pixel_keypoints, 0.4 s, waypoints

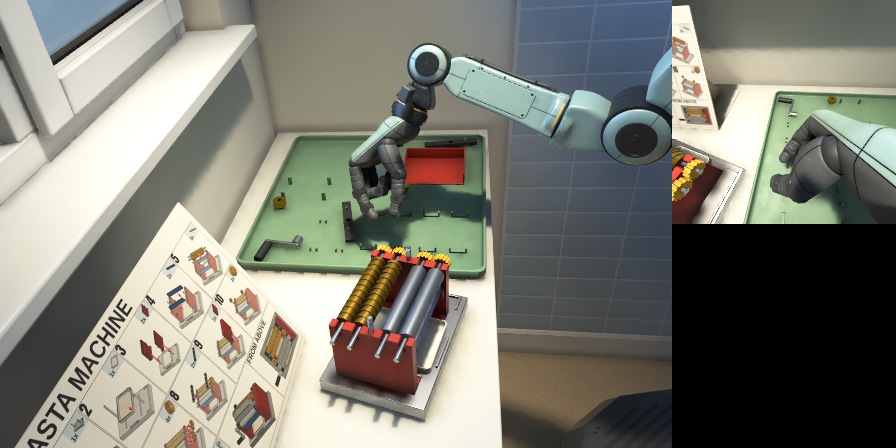R 84 -25 1074, 16 99 -1, -84 14 52, 11, tips 19 35 149, 20 78 151, 8 52 89, -13 48 80. Base. Camera 720, -11 -80 -59

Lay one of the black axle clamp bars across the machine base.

R515369499535461541516464535t500500500i500500500m500500500r500500500
